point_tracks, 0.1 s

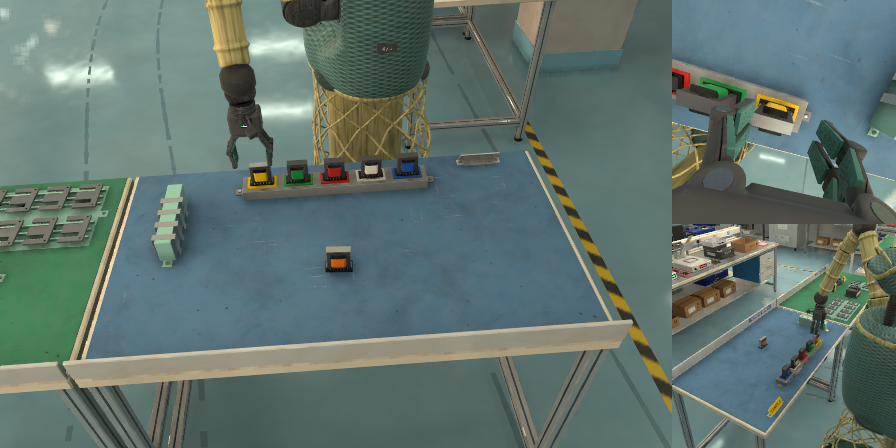R -221 -174 1486, 5 73 68, -100 8 -1, 78. Base. Camera 1027, -4 -71 -70
0: (244.1, 118.4, 1.403)
1: (269.8, 155.8, 1.486)
2: (232.6, 158.6, 1.485)
base: (0.000, 0.000, 0.000)

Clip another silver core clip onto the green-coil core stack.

0: (226.4, 121.7, 1.388)
1: (253.4, 159.2, 1.471)
2: (215.9, 161.9, 1.470)
base: (0.000, 0.000, 0.001)
